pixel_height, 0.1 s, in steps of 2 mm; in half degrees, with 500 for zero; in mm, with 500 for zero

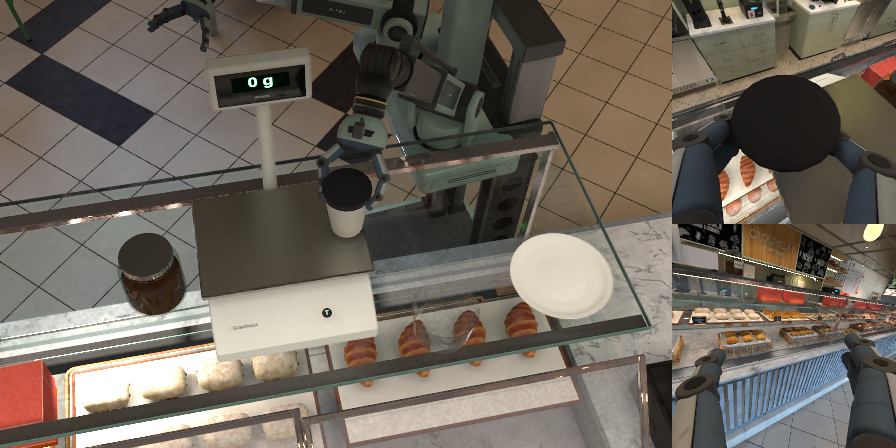R -414 1460 1710, -36 7 -93, -92 -21 34, 126, tips 0 -75 146, 12 74 147, -12 74 147. L 20 1182 950, -23 64 -73, -95 0 30, 71, tips 0 46 145, 12 -43 147, -12 -41 146. Camera 2711, 0 80 60, 100 0 0

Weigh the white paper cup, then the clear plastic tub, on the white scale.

R177035626 L372200766500491500485t500491499i500508500m500507499
